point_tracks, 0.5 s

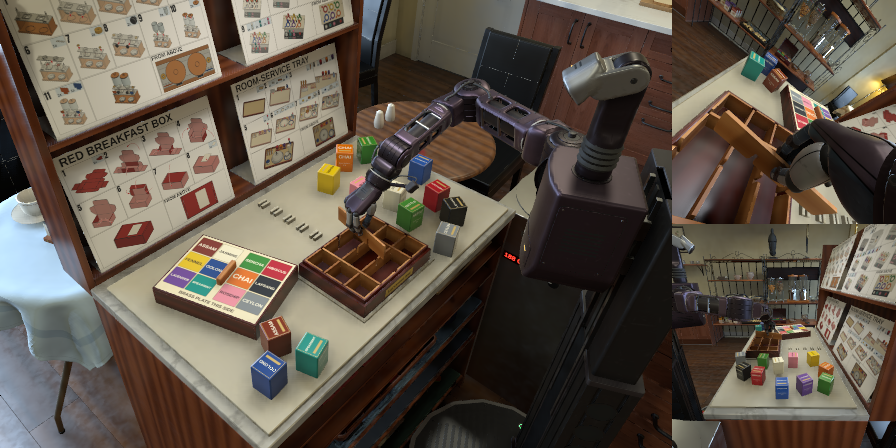R 59 13 1349, -3 76 64, -81 36 -46, 0, tips 13 32 104, 20 45 105, 6 45 105, -9 35 47, -18 35 43. Base. Camera 994, 3 -77 -64
0: (362.6, 188.3, 1.271)
1: (362.8, 226.8, 1.353)
2: (356.2, 229.8, 1.344)
3: (0.013, 0.032, 0.104)
4: (0.020, 0.045, 0.105)
5: (0.006, 0.045, 0.105)
6: (-0.009, 0.035, 0.047)
7: (-0.018, 0.035, 0.043)
base: (0.000, 0.000, 0.000)

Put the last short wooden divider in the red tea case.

0: (370.4, 197.9, 1.270)
1: (369.6, 235.6, 1.352)
2: (364.5, 239.6, 1.341)
3: (0.015, 0.046, 0.099)
4: (0.018, 0.037, 0.102)
5: (0.005, 0.037, 0.101)
7: (-0.018, 0.034, 0.043)
